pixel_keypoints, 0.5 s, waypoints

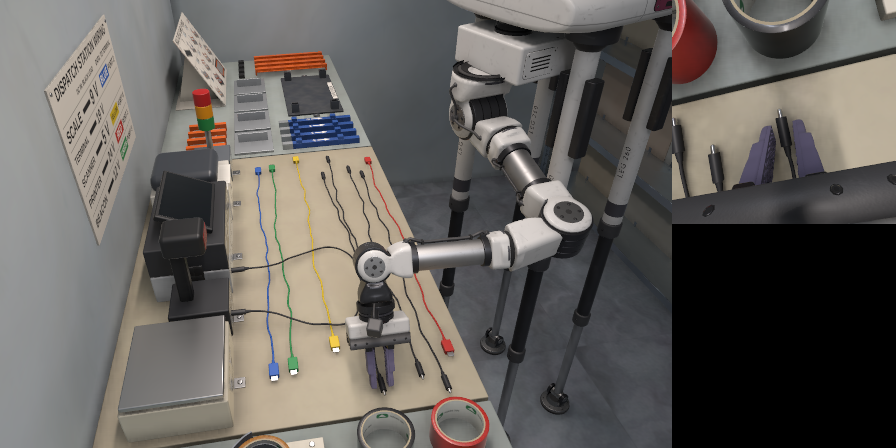R 84 288 1005, 9 98 16, -99 11 -11, 20. Base. Camera 1649, -2 -82 -57

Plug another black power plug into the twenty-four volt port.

R539639502550730501539731503 B500500500
